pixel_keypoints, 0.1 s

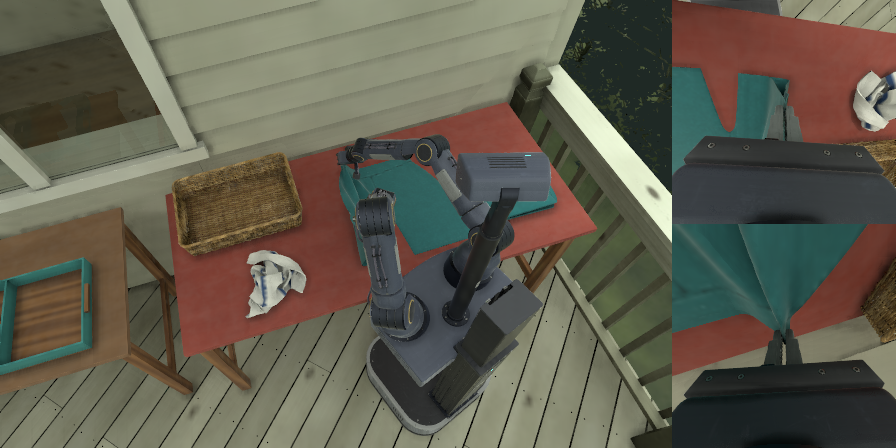R 33 -261 1939, -30 10 95, -94 13 -31, 5. L 126 52 1633, -10 57 82, -96 17 -24, 3. Base. Camera 2403, -7 -52 -85

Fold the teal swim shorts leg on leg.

R516397500507407499505408501 L539491500532521501535520499 B496490502
